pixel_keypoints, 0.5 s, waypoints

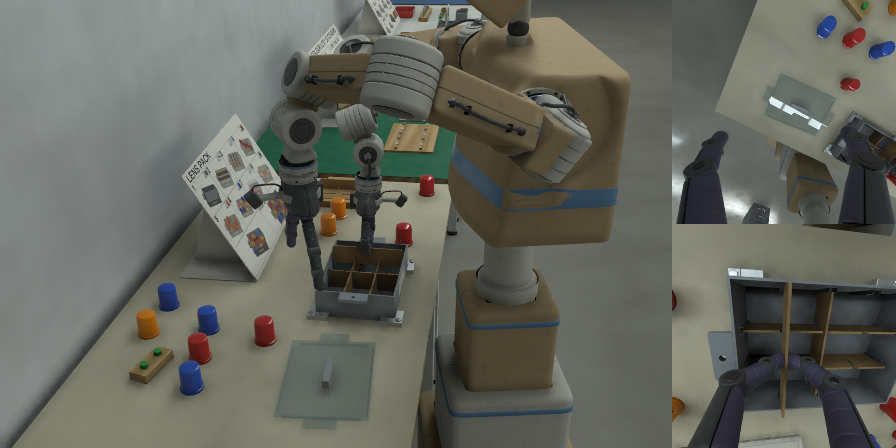R 73 59 1742, 1 93 38, -20 37 -91, 0, tips 0 -5 145, 0 7 146. L -52 59 1248, 4 89 46, -34 -42 84, 126, tips 0 75 146, 0 -74 147. Base. Camera 933, -4 -89 -46

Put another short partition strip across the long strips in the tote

R531483509532552511530559507t500525485i500463473 L463453500 B500500500
